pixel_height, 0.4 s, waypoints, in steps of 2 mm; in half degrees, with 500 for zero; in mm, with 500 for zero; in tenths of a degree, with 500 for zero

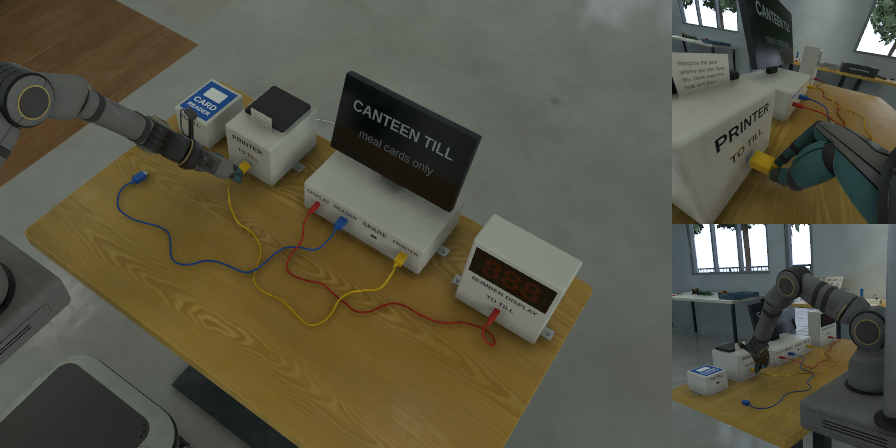R -174 1118 985, 33 82 46, 82 -1 -58, 0, tips 11 31 104, 13 46 106, 5 37 60. Base. Camera 1913, 3 80 60, 100 -4 0

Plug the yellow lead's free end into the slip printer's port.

R239166398500500500500t504514496i503484494m500500497 B500500500
